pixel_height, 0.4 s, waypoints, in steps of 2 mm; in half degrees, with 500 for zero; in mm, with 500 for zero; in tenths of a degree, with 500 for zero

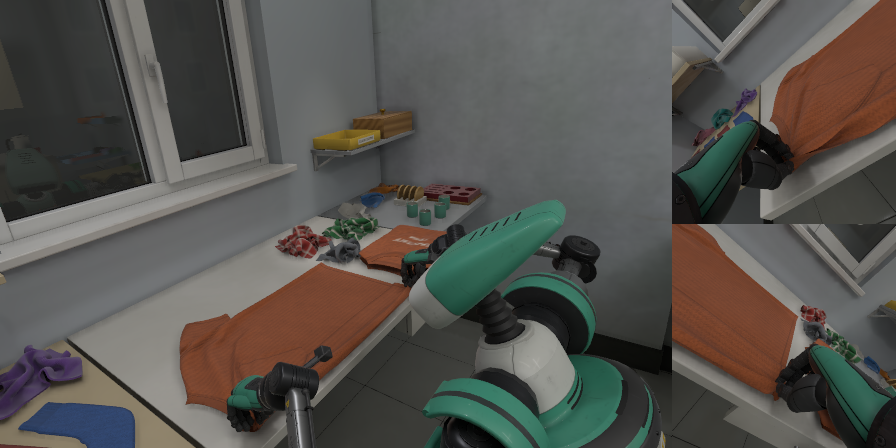R 172 630 1120, -16 98 12, -77 -20 61, 0, tips 16 47 122, 20 58 126, 4 53 124, -12 49 122, -28 50 109. L -215 629 631, -17 98 12, 77 21 -60, 0, tips 18 -44 123, 23 -57 126, 4 -55 125, -12 -49 122, -28 -51 109. Base. Camera 1442, -3 35 94, 100 9 0

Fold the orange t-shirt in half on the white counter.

R410283406500500500526t499473503i500511499m500520501r500521500l500525500 L257417406500500500527t497523502i498484500m500483500r500478501l500477500 B500500500
